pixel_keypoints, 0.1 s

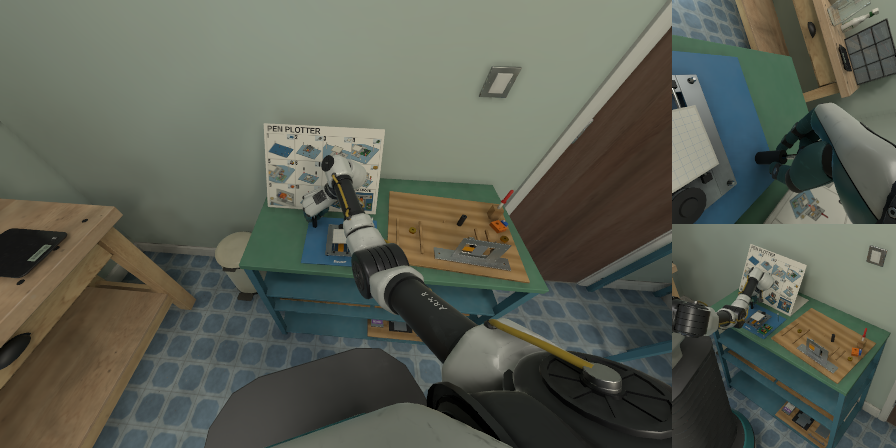R -77 -19 807, -17 39 91, -89 34 -31, 5, tips 15 32 125, 16 59 126, 7 45 65, -10 42 58, -21 41 53. Base. Head -15 48. Camera 655, 1 -65 -76

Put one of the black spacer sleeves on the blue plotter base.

R481466501479490499476491503t501504499i500496499m500500500r500499500l500500500 B500500500
